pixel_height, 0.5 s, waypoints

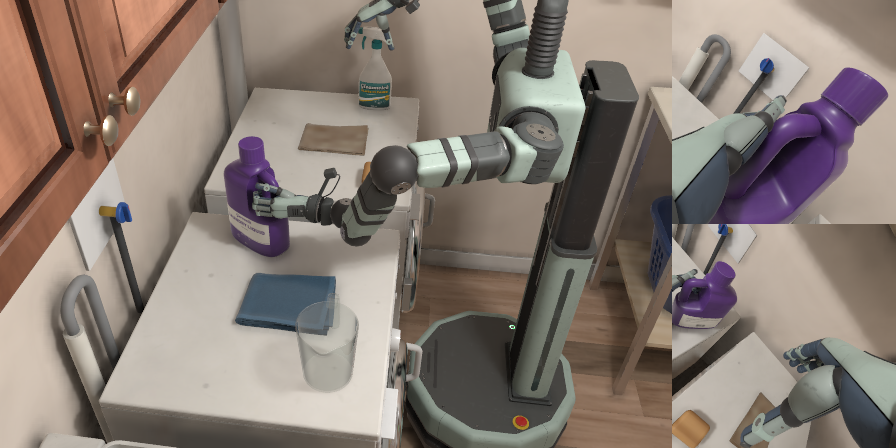R 78 641 1426, 0 100 0, -99 0 14, 81, tips 13 -10 103, 18 89 104, 3 90 105, -11 90 102. L -162 899 1217, -59 1 81, 81 0 59, 0, tips 54 -80 67, 19 -67 88, 4 -65 91, -11 -65 89. Camera 1068, 0 64 77, 100 0 0

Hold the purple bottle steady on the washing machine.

R369044427500500500500 L269185173503504500500t500499500i500499500m500488504r500499500
